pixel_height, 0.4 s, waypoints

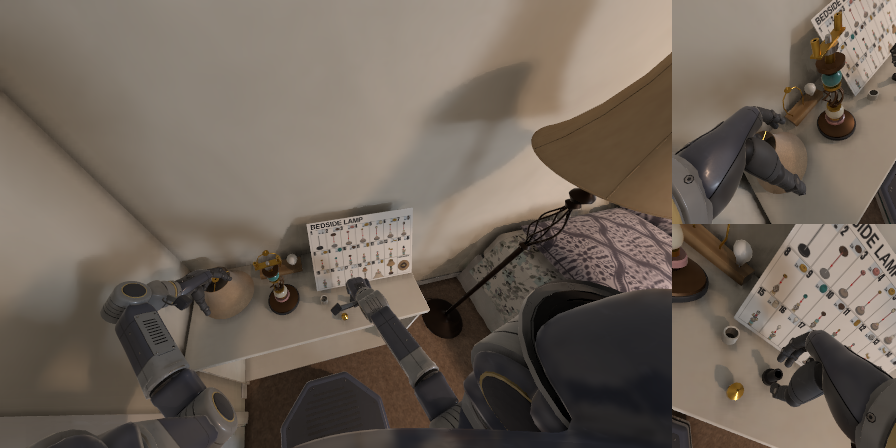R 65 826 326, 0 100 0, -23 0 97, 34, tips 15 22 125, 24 71 125, 6 71 125, -10 40 66, -21 39 60. L -370 678 277, 21 98 -4, -21 0 -98, 96, tips 14 10 124, 24 -103 125, 6 -104 125, -10 -40 66, -22 -39 60. Base. Camera 901, 0 77 64, 100 0 0

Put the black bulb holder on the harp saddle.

R354297037500500500501t500501500i500500500m500500500l501500500 L216293224500500500500t500499501i500500500m500500501r500500499l501500499 B500500500
